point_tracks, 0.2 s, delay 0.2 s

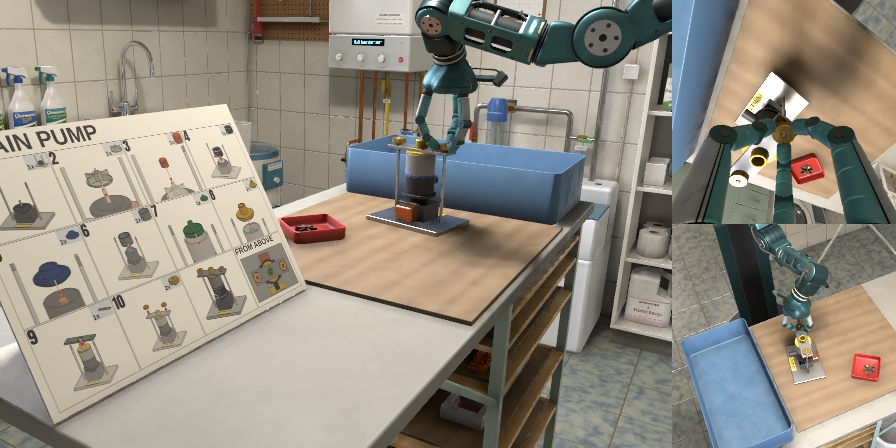R 207 -153 1202, -2 96 28, -54 23 -81, 22, tips 0 -20 152, 17 10 152, -17 10 152. Base. Camera 371, 2 -96 -29
0: (449.5, 76.4, 1.168)
1: (449.4, 140.3, 1.219)
2: (440.4, 143.1, 1.185)
3: (0.000, -0.020, 0.152)
4: (0.017, 0.010, 0.152)
5: (-0.017, 0.010, 0.152)
base: (0.000, 0.000, 0.000)

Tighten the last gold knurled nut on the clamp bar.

0: (449.1, 76.0, 1.168)
1: (447.2, 139.6, 1.223)
2: (442.3, 143.1, 1.180)
3: (0.000, -0.023, 0.152)
4: (0.018, 0.011, 0.152)
5: (-0.020, 0.011, 0.152)
